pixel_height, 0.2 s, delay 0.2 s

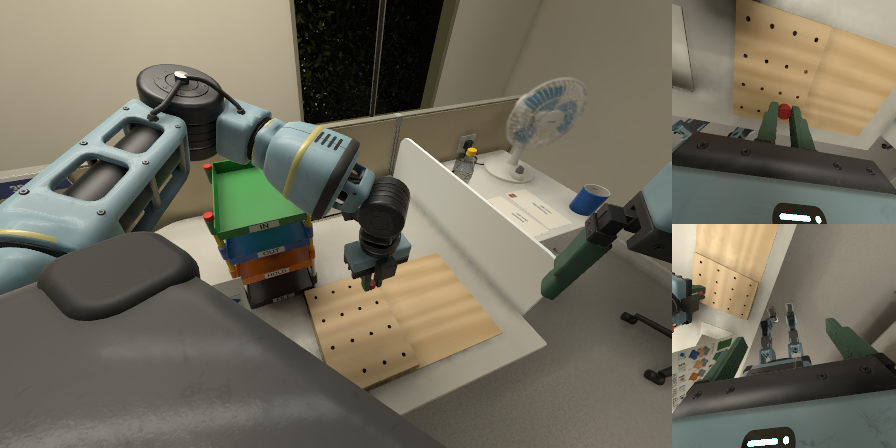R 251 204 101, 0 100 0, 84 0 -54, 110. L 74 462 303, 0 100 2, 94 -1 35, 17. Base. Head 32 44. Camera 659, 0 69 72, 100 0 0

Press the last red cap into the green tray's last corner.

R638316454 L347241267500500501483 B500500500
